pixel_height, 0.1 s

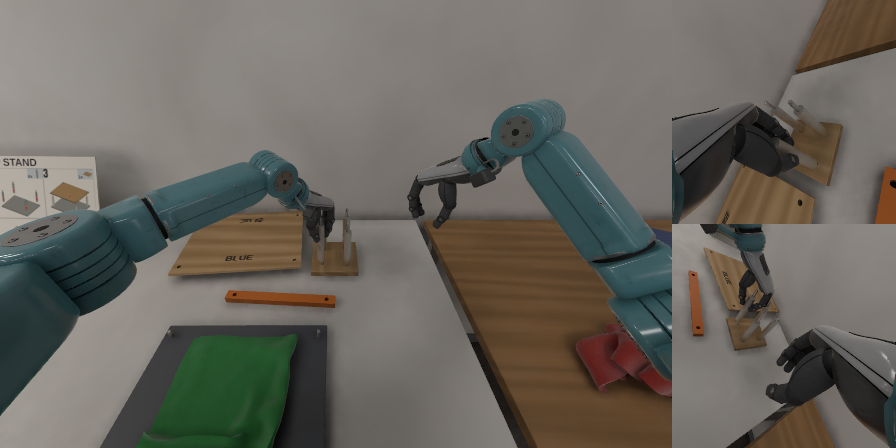R 187 290 433, 0 100 -1, -59 1 81, 32, tips 15 24 124, 21 70 125, 4 70 125. L -38 384 494, 0 100 1, -59 0 -81, 12, tips 15 -33 124, 22 -60 125, 4 -59 125. Base. Head 0 36. Camera 506, 0 58 81, 100 0 0

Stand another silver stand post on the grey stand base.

R424216214500500500501t500500500i500500500m500500500 L309229152499499500488t502482494i499512496m501507497 B500500500
